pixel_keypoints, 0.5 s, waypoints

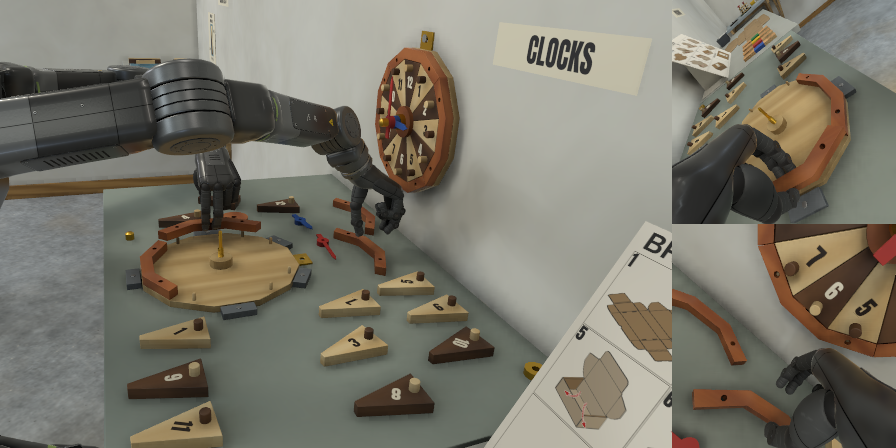R 70 7 1028, -6 92 39, 88 -13 45, 41, tips 15 19 124, 23 75 125, 6 75 125, -10 40 66, -22 39 60. L -242 -6 1030, -8 93 36, -41 -36 84, 14, tips 15 -30 124, 24 -59 126, 6 -60 125, -10 -42 56, -22 -42 51. Base. Camera 455, 5 -92 -39

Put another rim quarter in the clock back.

R542412500521507498551500501t500500500i500500500r500500500l500500500 L373413504372501498374507509t502485496i498509497m500507497r500500501l500500500 B500500500
